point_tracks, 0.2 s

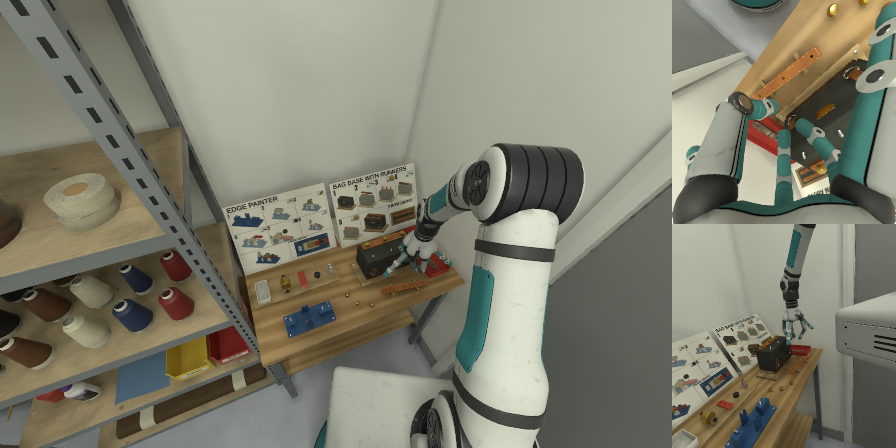R 269 133 930, 0 66 75, -19 -73 65, 31, tips 0 -24 146, 113 -37 129, 14 19 147, -14 19 146, -113 -37 129. Base. Camera 953, 0 -67 -75
0: (420.3, 240.0, 0.840)
1: (415.0, 267.4, 0.913)
2: (409.4, 255.2, 0.947)
3: (0.000, -0.024, 0.146)
4: (0.113, -0.037, 0.129)
5: (0.014, 0.019, 0.147)
6: (-0.014, 0.019, 0.146)
7: (-0.113, -0.037, 0.129)
base: (0.000, 0.000, 0.000)

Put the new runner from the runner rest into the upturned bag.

0: (416.0, 249.9, 0.873)
1: (411.4, 275.7, 0.945)
2: (405.8, 263.8, 0.979)
